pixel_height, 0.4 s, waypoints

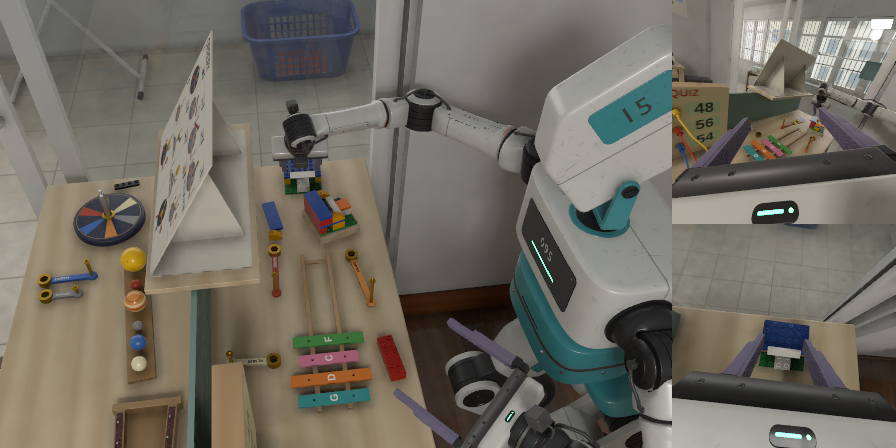R -92 1105 1258, -4 85 52, 100 0 8, 72. L 145 896 555, -71 7 70, 63 -38 68, 128. Base. Camera 1165, 0 72 69, 100 0 0

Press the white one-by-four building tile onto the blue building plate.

R299164062500500500455 L428360268 B500500500
